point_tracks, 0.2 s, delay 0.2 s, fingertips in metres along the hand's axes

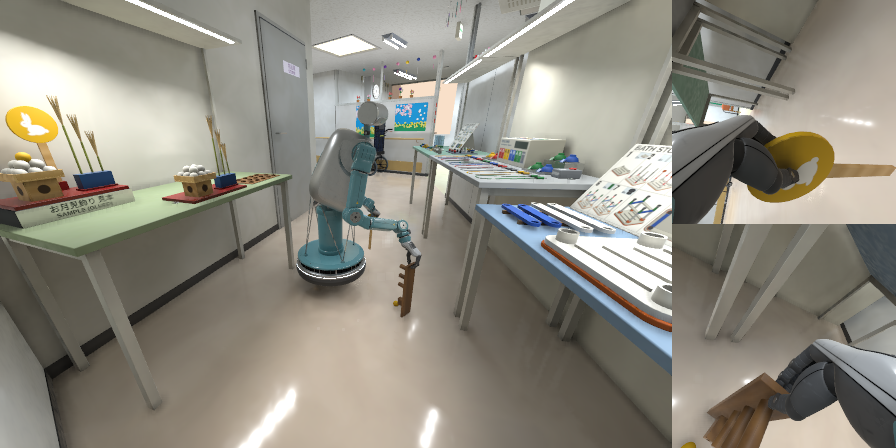R 414 226 1325, -3 92 39, 58 33 -75, 6, tips 15 32 124, 20 53 125, 4 54 124. L 298 -31 1980, -22 66 72, -86 21 -46, 4, tips 15 -35 124, 20 -53 126, 4 -54 126. Base. Camera 1036, -1 -93 -37
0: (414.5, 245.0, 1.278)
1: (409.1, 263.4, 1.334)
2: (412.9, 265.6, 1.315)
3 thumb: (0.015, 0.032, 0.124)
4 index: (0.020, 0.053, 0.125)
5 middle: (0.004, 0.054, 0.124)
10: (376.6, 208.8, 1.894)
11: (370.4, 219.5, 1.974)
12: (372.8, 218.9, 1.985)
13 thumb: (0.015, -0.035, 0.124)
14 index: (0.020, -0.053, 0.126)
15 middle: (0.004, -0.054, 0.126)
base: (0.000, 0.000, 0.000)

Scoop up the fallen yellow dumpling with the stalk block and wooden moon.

0: (414.5, 244.9, 1.278)
1: (409.5, 263.5, 1.332)
2: (412.5, 265.2, 1.317)
3 thumb: (0.019, 0.062, 0.111)
4 index: (0.020, 0.031, 0.113)
5 middle: (0.005, 0.046, 0.120)
10: (376.6, 208.8, 1.894)
11: (370.6, 219.5, 1.975)
12: (372.6, 219.0, 1.984)
13 thumb: (0.014, -0.050, 0.119)
14 index: (0.020, -0.042, 0.122)
15 middle: (0.005, -0.048, 0.123)
base: (-0.010, 0.014, 0.000)
